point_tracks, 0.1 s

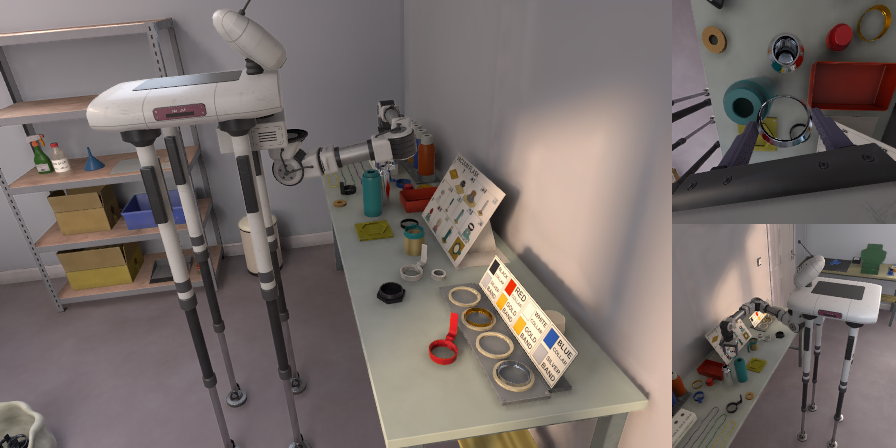R 207 -250 1840, 5 85 52, 93 -24 29, 75. Base. Camera 1669, -8 -88 -46
0: (385.7, 133.9, 1.777)
1: (375.1, 164.2, 1.826)
2: (395.9, 159.6, 1.854)
base: (0.000, 0.000, 0.000)

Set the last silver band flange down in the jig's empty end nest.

0: (391.3, 138.5, 1.725)
1: (380.1, 169.1, 1.778)
2: (401.7, 165.4, 1.796)
